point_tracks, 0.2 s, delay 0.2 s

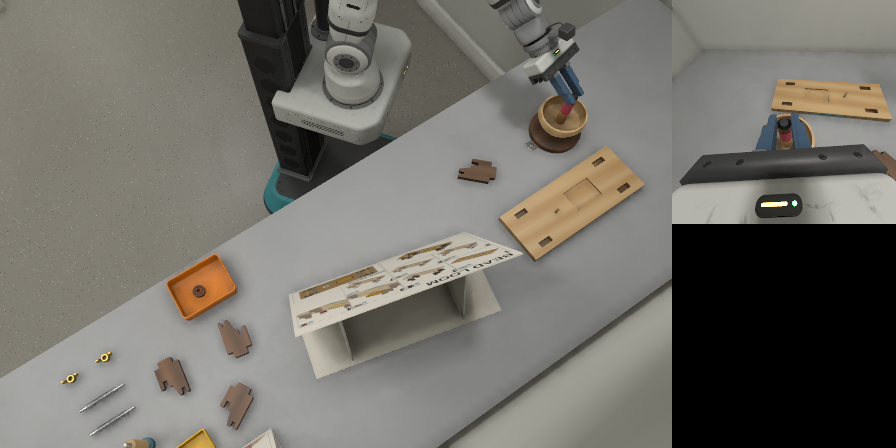R 517 -281 1237, 61 74 27, -71 67 -23, 19. Camera 2078, -6 -38 -93
0: (544.1, 48.5, 1.205)
1: (577.6, 88.6, 1.242)
2: (566.8, 99.6, 1.233)

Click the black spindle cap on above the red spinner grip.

0: (543.3, 53.2, 1.215)
1: (572.6, 95.7, 1.253)
2: (567.0, 101.3, 1.249)
